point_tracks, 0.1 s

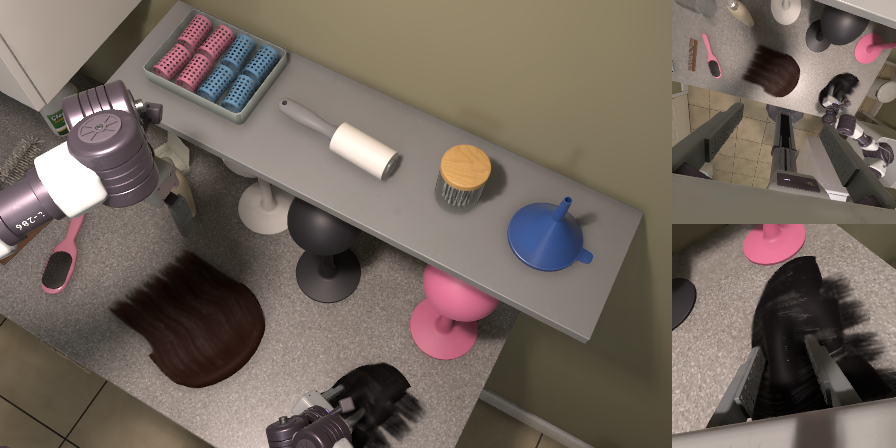R 29 364 1409, 50 -10 86, 69 65 -32, 53. L -259 -21 977, 1 43 90, 87 45 -22, 104. Camera 1473, -1 -43 -90
0: (318.8, 420.8, 1.306)
1: (336.9, 387.4, 1.421)
2: (361.6, 413.7, 1.398)
10: (129.2, 165.4, 0.869)
11: (188.5, 227.7, 0.964)
12: (118.0, 189.3, 0.991)

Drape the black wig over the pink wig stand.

0: (317.4, 420.2, 1.301)
1: (332.8, 384.1, 1.419)
2: (363.1, 416.6, 1.390)
10: (129.5, 165.2, 0.869)
11: (188.8, 227.5, 0.964)
12: (118.3, 189.1, 0.991)
